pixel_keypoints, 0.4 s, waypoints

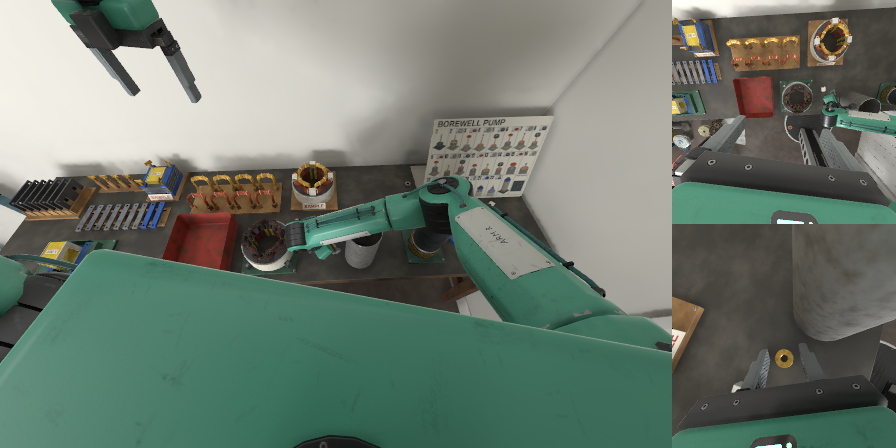R -11 74 797, 44 19 88, 54 73 -43, 44. L -305 -234 392, 0 50 86, 98 15 -9, 110. Base. Camera 747, 0 -50 -86

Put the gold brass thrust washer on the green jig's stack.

R479525509 L263158499360305500293294499 B500500500
